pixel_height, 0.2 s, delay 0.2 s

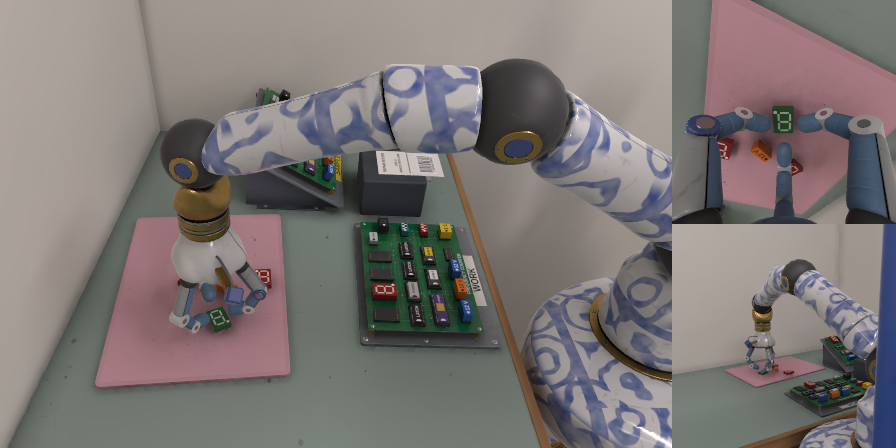R -132 569 501, 0 100 0, -100 0 2, 33, tips 0 -24 132, 21 12 133, -21 12 132. Base. Camera 594, 4 63 78, 100 -6 0

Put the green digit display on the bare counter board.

R216316014500500500499t500501502i499499501m500500500 B500500500
